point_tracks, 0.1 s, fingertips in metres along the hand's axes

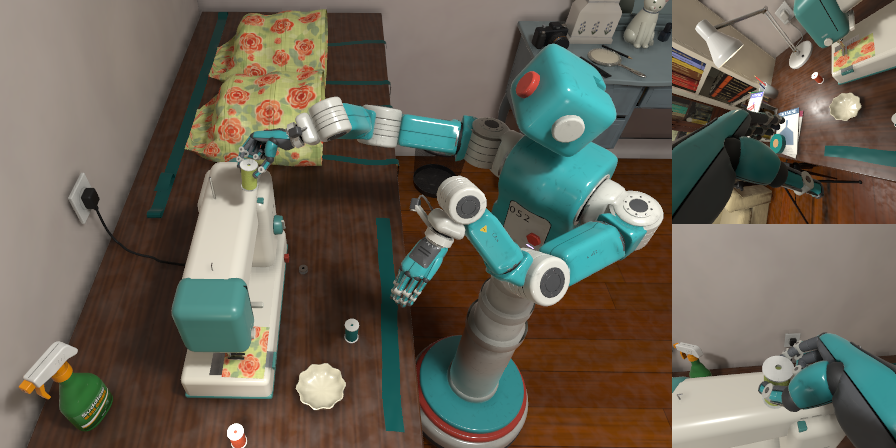R -151 -97 886, -52 85 6, -82 -52 25, 15, tips 10 13 82, 11 46 83, 4 29 44, -6 28 39, -14 27 35. L 121 95 835, 0 67 74, 72 -52 47, 63, tips 10 8 81, 14 -69 82, 3 -70 83, -8 -70 80, -19 -69 68. Camera 987, 0 -67 -74
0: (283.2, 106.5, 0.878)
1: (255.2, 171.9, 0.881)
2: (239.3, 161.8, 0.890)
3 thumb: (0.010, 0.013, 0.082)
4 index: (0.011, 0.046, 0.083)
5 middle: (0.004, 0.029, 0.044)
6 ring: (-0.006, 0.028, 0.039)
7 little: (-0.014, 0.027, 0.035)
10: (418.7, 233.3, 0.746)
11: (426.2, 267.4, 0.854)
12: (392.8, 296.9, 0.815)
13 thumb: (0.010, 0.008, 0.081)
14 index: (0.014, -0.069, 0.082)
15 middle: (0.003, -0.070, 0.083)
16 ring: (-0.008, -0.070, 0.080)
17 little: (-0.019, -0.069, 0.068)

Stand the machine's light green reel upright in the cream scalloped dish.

0: (297.5, 127.1, 0.872)
1: (272.6, 193.7, 0.878)
2: (262.7, 188.7, 0.882)
3 thumb: (0.011, 0.024, 0.080)
4 index: (0.012, 0.035, 0.080)
5 middle: (0.004, 0.029, 0.042)
6 ring: (-0.006, 0.028, 0.038)
10: (418.8, 233.5, 0.746)
11: (426.2, 267.6, 0.854)
12: (392.9, 297.1, 0.815)
